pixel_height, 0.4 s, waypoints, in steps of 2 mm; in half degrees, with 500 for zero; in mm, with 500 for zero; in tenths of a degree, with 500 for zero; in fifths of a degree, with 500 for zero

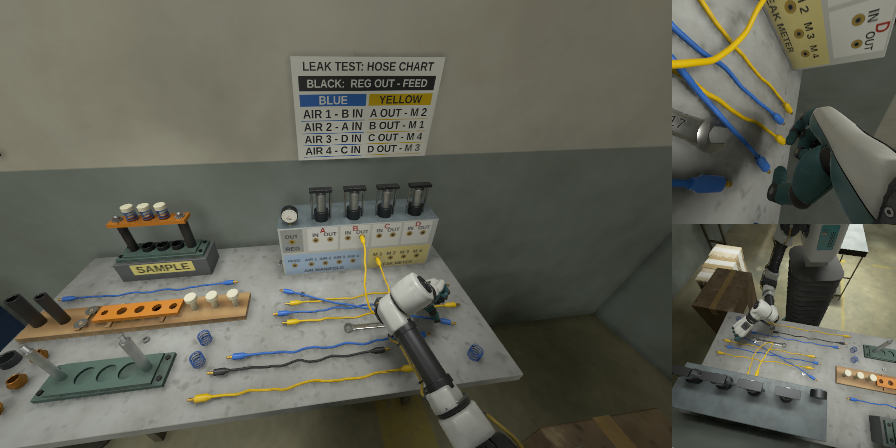R 297 604 447, 57 81 -13, 22 0 98, 18, tips 17 23 106, 17 70 107, 7 44 74, -10 40 66, -21 40 59. Base. Head -22 33. Camera 1498, 0 56 83, 100 -1 0

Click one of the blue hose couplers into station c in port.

R445319426495501477499t500500500i500500500m500500500r500500500l500500500 B500500500
